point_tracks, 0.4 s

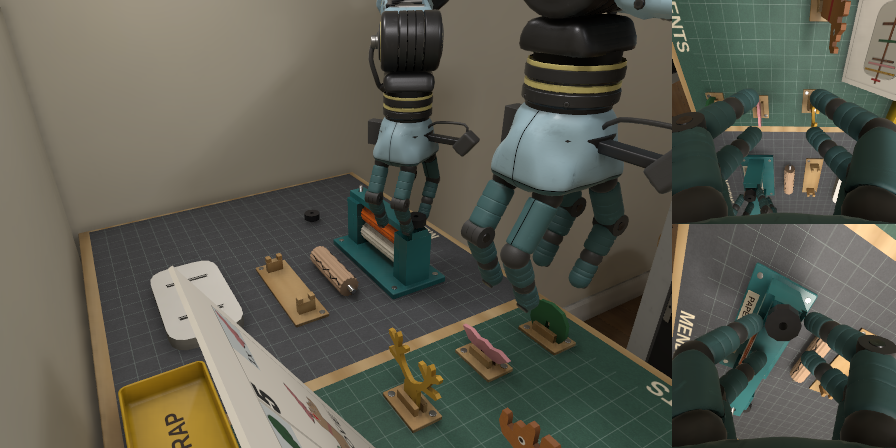R 91 -14 673, 3 89 46, -57 39 -72, 32, tips 18 -24 131, 19 24 131, -19 23 131, -19 -23 131. L 159 37 395, 3 89 46, -89 24 -40, 39, tips 18 28 131, 19 -27 131, -19 -28 131, -19 28 131. Base. Camera 411, -3 -89 -46
0: (405.8, 126.0, 0.618)
1: (411.4, 205.8, 0.692)
2: (393.3, 220.2, 0.655)
3: (0.018, -0.024, 0.131)
4: (0.019, 0.024, 0.131)
5: (-0.019, 0.023, 0.131)
6: (-0.019, -0.023, 0.131)
10: (563.0, 121.4, 0.340)
11: (508.0, 280.9, 0.383)
12: (562.4, 260.1, 0.407)
13: (0.018, 0.028, 0.131)
14: (0.019, -0.027, 0.131)
15: (-0.019, -0.028, 0.131)
16: (-0.019, 0.028, 0.131)
base: (0.000, 0.000, 0.000)

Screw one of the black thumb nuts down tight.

0: (407.0, 130.8, 0.601)
1: (392.3, 212.5, 0.676)
2: (416.3, 227.2, 0.636)
5: (-0.019, 0.023, 0.130)
6: (-0.019, -0.024, 0.131)
10: (563.1, 121.2, 0.340)
11: (508.1, 280.7, 0.383)
12: (562.5, 260.0, 0.407)
13: (0.019, 0.028, 0.131)
14: (0.019, -0.028, 0.131)
